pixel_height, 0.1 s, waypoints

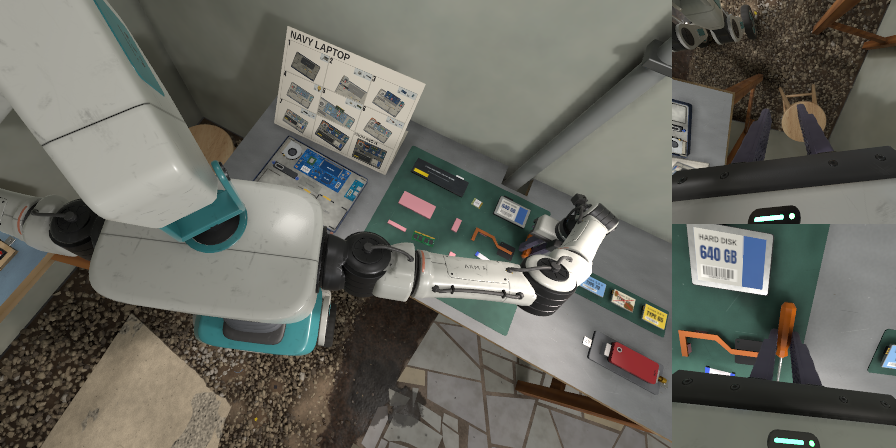R 603 924 242, 0 100 0, 87 0 -49, 20. L -539 725 480, 1 100 0, -99 0 11, 42. Base. Camera 940, 3 95 32, 100 -3 0

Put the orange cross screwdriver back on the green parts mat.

R527248015500500501510 L117136215500500499500 B500500500
